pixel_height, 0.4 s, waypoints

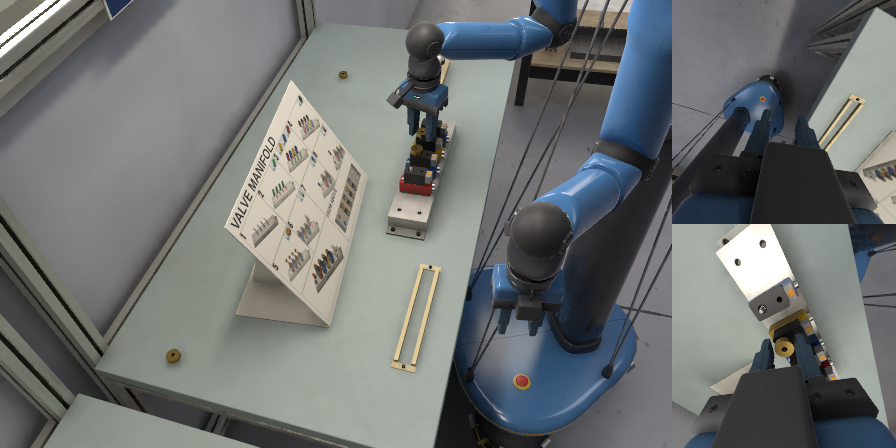R 121 841 1046, 0 100 0, 81 0 -59, 33. L 217 812 513, 0 100 0, -99 0 13, 36. Base. Camera 953, -6 73 68, 100 9 0

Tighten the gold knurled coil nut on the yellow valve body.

R421130113500392500500 L516324139 B500500501
